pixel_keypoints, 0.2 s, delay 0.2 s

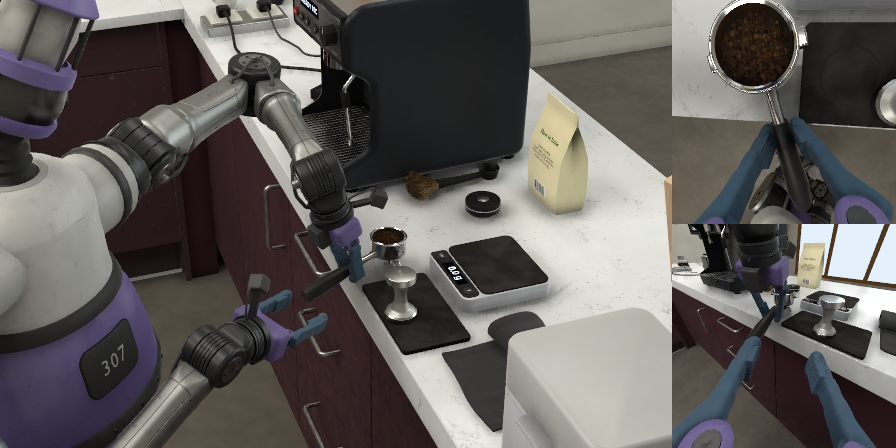R -55 136 1728, 55 -23 80, 78 48 -40, 55. L 25 75 1892, 25 73 63, 58 41 -70, 15. Camera 1067, -2 -86 -51

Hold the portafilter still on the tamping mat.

R436664527461612526496646529 L507499488527576496517570489
